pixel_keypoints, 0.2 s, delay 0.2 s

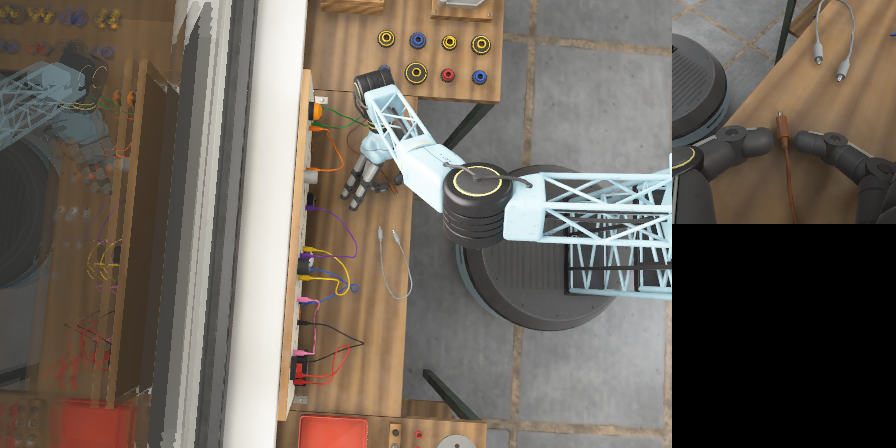R 146 -100 1471, 20 77 61, -89 40 -20, 18, tips 0 -22 158, 30 124 157, 0 19 160, -30 122 159. Base. Camera 1467, 1 -9 -100

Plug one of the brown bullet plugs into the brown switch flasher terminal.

R546387501562438502547449502t500500500i500500500m500500500r500503497 B500500500
